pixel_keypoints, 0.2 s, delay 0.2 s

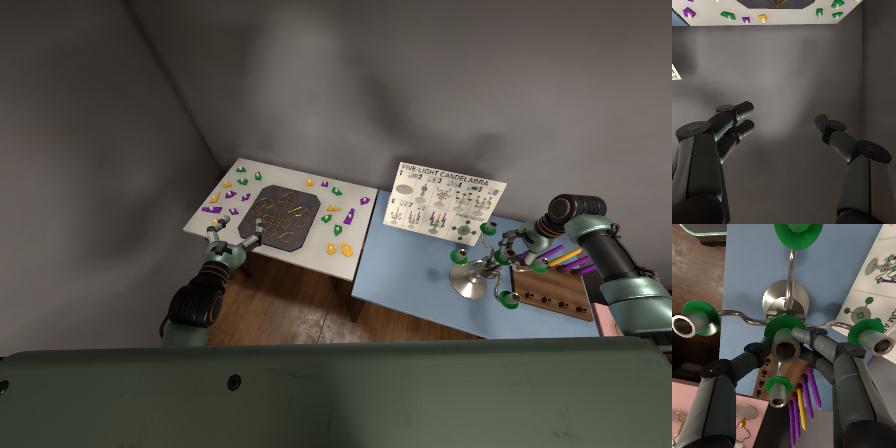R 550 95 713, -1 55 84, -4 -84 55, 19, tips 0 -18 145, 12 16 146, -12 19 145. L -252 -2 602, 6 -68 73, -98 -18 -9, 68, tips 0 43 146, 12 -41 147, -12 -42 147. Base. Camera 1683, 0 -54 -84

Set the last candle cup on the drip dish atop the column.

R698514504667545514671538496t500517493i500489497m500482493 L387550501388492500424502501t500500500i500500500m500500500 B500500500
